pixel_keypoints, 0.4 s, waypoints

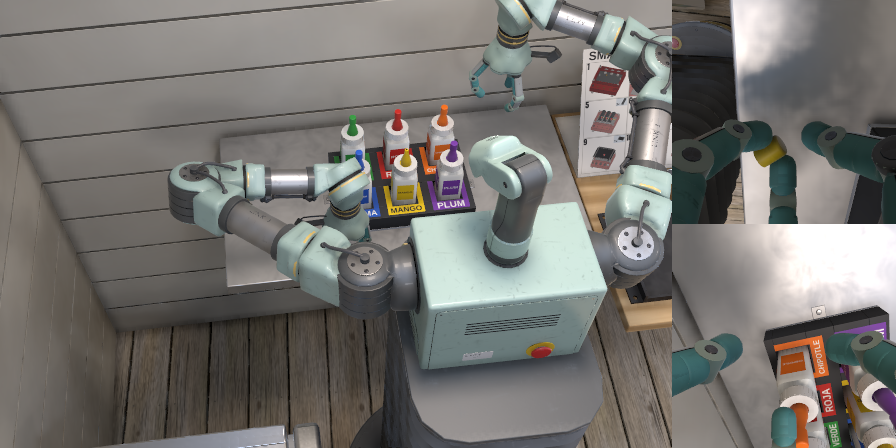R 341 -272 1734, 1 57 82, -60 66 -46, 60, tips 0 -38 146, 33 19 146, -33 19 146. L 22 56 1758, 2 58 81, -63 -63 46, 19, tips 0 22 146, 16 -8 149, -10 -7 146. Base. Camera 1497, -2 -58 -81

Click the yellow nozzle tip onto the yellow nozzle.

R671240500672286501651322499t500499500i500500500m500500500 L510437466506474471510488475t500501501i494501498m506501498 B500500500
